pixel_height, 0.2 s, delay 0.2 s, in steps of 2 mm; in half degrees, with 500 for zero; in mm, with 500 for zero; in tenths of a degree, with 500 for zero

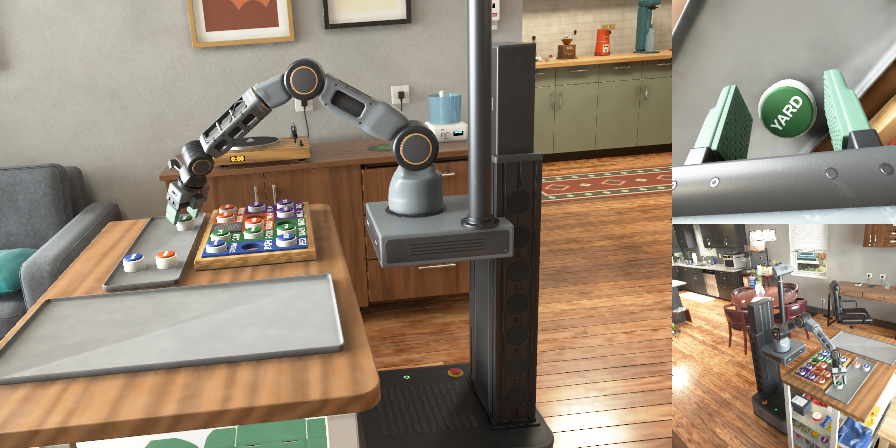R -446 445 1653, -40 85 34, 64 0 77, 58. Base. Camera 1291, -2 29 96, 100 7 0

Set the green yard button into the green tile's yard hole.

R182214421500500500479
